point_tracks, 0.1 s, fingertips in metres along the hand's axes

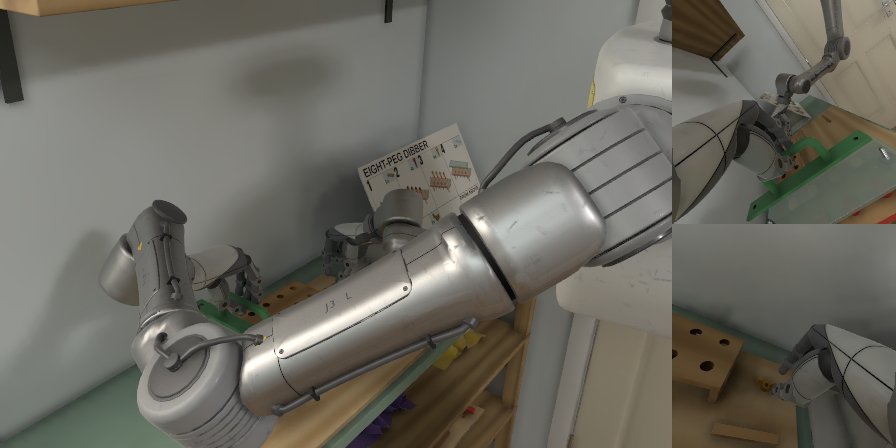R -4 105 1396, -23 86 46, -64 -49 60, 7, tips 16 33 134, 17 67 136, 7 47 81, -11 44 71. L -147 127 1084, 25 65 72, -59 69 -42, 8, tips 16 -38 134, 25 -62 135, 6 -62 135, -11 -61 131. Camera 759, 2 -90 -44
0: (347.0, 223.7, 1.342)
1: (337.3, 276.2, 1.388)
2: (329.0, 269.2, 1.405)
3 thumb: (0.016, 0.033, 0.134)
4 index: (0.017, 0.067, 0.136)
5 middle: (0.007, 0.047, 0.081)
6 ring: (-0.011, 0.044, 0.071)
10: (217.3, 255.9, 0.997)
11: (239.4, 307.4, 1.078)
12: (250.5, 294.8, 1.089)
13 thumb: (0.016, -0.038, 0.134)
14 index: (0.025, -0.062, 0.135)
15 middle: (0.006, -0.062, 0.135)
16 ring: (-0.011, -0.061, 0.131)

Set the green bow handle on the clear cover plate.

0: (347.2, 223.7, 1.342)
1: (337.5, 276.2, 1.388)
2: (329.2, 269.2, 1.404)
3 thumb: (0.016, 0.034, 0.135)
5 middle: (0.007, 0.048, 0.080)
10: (214.7, 258.3, 0.997)
11: (238.8, 308.2, 1.078)
12: (246.8, 299.1, 1.086)
13 thumb: (0.012, -0.065, 0.123)
14 index: (0.022, -0.049, 0.130)
15 middle: (0.006, -0.054, 0.132)
16 ring: (-0.011, -0.057, 0.130)
